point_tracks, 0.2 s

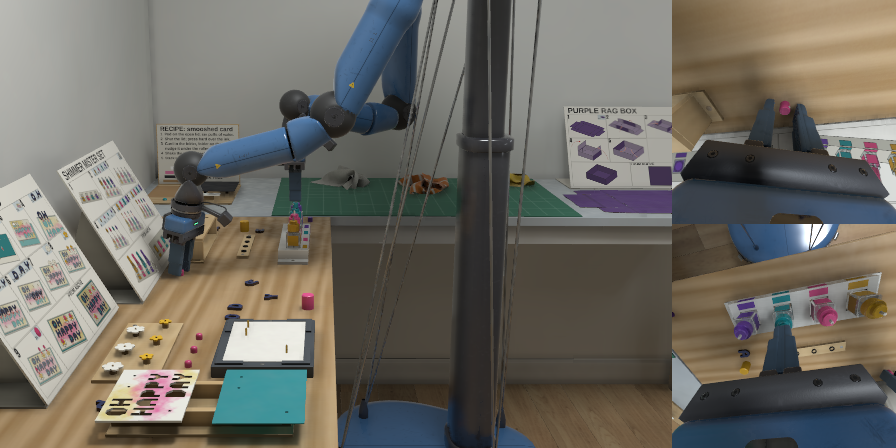R -100 -69 2043, -1 97 24, 1 24 -97, 0. L -342 95 1806, -17 94 28, -33 22 -92, 27. Base. Camera 536, 1 -97 -23
0: (294.1, 146.9, 2.015)
1: (294.5, 194.3, 2.053)
2: (294.2, 195.9, 2.033)
10: (184.9, 214.3, 1.772)
11: (173.0, 269.1, 1.785)
12: (183.8, 263.4, 1.828)
base: (0.000, 0.000, 0.000)

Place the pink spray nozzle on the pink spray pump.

0: (294.0, 146.9, 2.015)
1: (294.6, 193.2, 2.066)
2: (293.9, 197.1, 2.020)
10: (184.8, 214.4, 1.772)
11: (175.4, 268.0, 1.794)
12: (181.4, 264.8, 1.818)
